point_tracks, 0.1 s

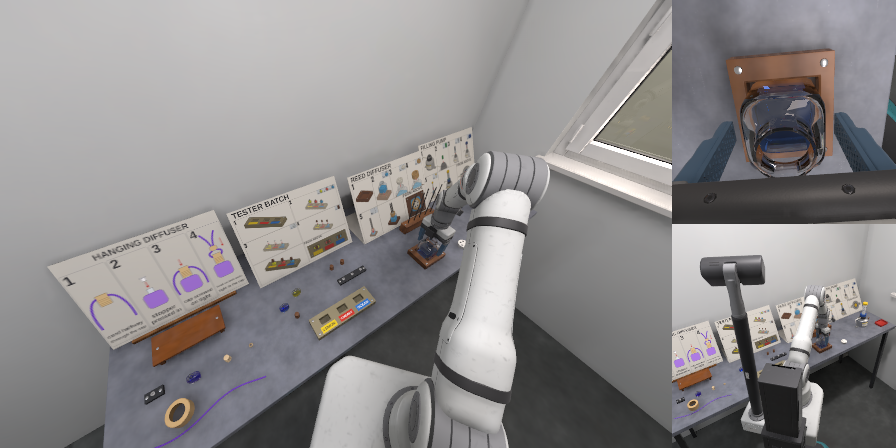R 378 84 902, 0 71 71, 54 59 -60, 86. Base. Camera 766, 0 -70 -71
0: (438.4, 222.8, 0.817)
1: (418.8, 235.7, 0.934)
2: (439.6, 252.8, 0.870)
base: (0.000, 0.000, 0.000)

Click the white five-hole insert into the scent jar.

0: (444.9, 214.2, 0.790)
1: (425.7, 230.2, 0.900)
2: (443.6, 243.9, 0.849)
